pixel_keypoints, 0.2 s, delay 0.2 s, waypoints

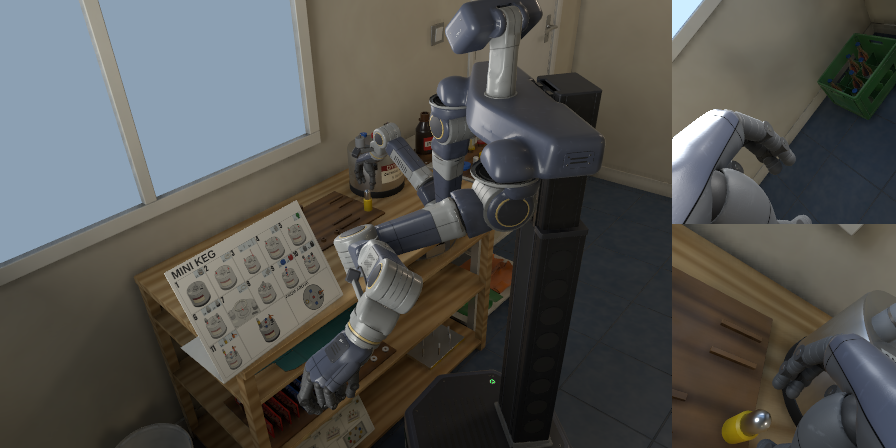R 107 -143 1873, 9 85 52, -51 -41 76, 44, tips 15 17 124, 24 76 126, 6 76 126, -10 40 66, -21 39 60. L -5 292 908, 9 85 52, 93 -26 27, 45, tips 15 -17 124, 24 -76 126, 7 -77 125, -10 -40 66, -21 -40 60. Base. Camera 979, -8 -85 -52

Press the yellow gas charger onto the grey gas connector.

R528391501535443501525434501t500500500i500501500m500501500r500500499l500501499 L489679500515746501477768500t500499500i500500500r500500499l500500500 B500500500
